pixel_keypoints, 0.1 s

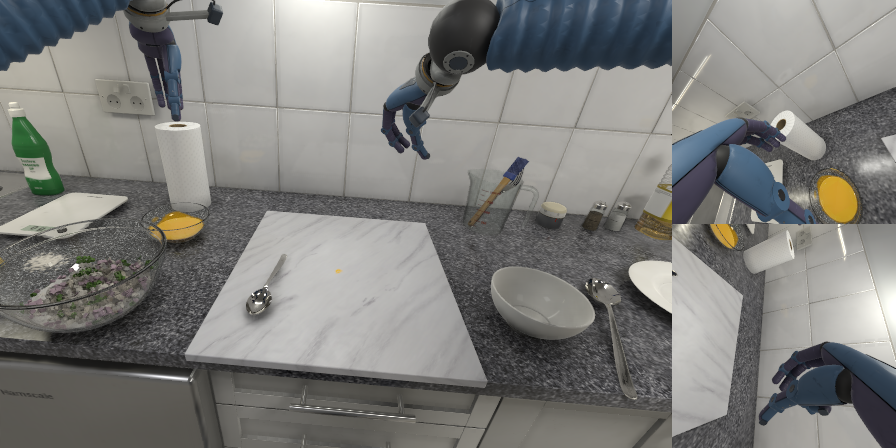R 151 -148 620, 30 59 75, -65 -45 61, 36, tips 14 16 145, 24 67 143, 6 67 143, -9 31 70. L -311 -223 618, -6 88 47, 41 45 -79, 116, tips 15 27 139, 23 -111 142, 6 -111 142, -10 -112 137. Camera 399, 6 -88 -48

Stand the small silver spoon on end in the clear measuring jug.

R547310469567405470540391472t500499500i500500500m500500500r500500500 L328221500
